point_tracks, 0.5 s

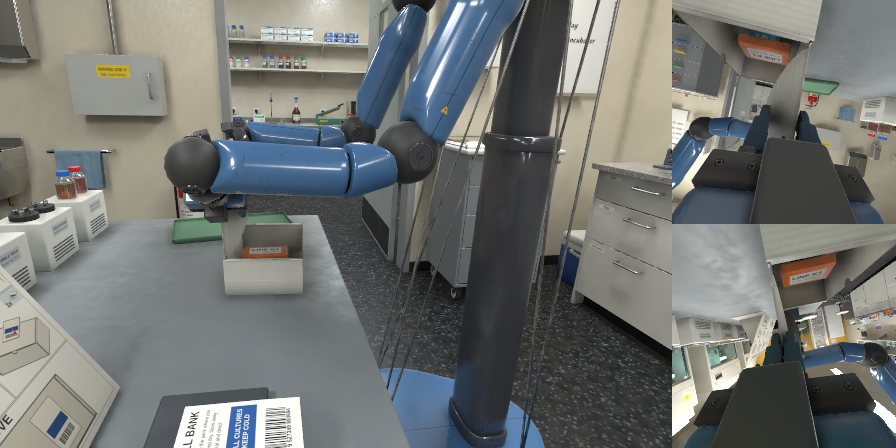R -230 -77 917, 14 74 -66, 99 -6 14, 8. L -205 -28 758, -4 24 97, -100 4 -6, 39. Base. Camera 1152, 2 -95 -30
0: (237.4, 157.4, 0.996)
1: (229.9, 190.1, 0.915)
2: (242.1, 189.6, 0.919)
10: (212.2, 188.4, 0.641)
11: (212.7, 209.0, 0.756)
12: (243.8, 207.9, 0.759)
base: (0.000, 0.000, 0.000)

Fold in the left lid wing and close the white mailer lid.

0: (237.3, 157.5, 0.996)
1: (231.8, 190.2, 0.915)
2: (240.7, 189.8, 0.918)
10: (205.2, 188.9, 0.640)
11: (218.9, 209.1, 0.756)
12: (229.4, 208.8, 0.757)
